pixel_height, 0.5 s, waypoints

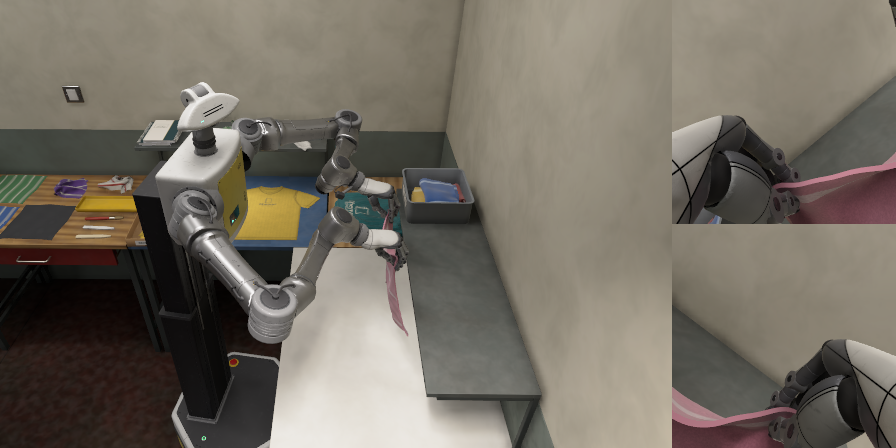R 174 995 1130, 34 94 2, 94 -34 4, 0, tips 18 46 133, 28 57 136, 6 59 136, -11 51 132. L 174 994 1347, 35 94 -5, -92 35 14, 0, tips 18 -47 133, 31 -56 136, 7 -56 136, -11 -51 131. Base. Camera 1485, 0 61 80, 100 0 0

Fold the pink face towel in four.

R394259491t503528486i493483491m499490495 L388215492500500500500t503471485i489519491m498511494r500499500 B500500500
